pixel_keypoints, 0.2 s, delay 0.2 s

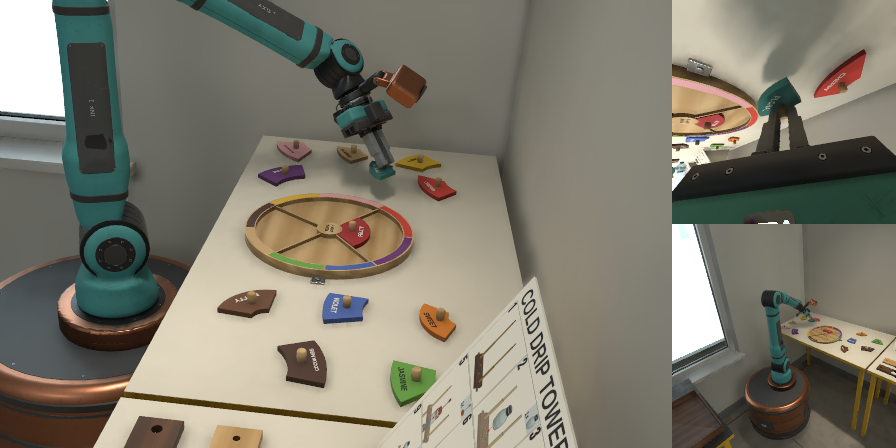R 101 -132 1636, 43 90 -5, 69 -29 67, 12. Base. Camera 687, 6 -89 -45

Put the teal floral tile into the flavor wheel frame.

R500339445532417460535412457 B500500500
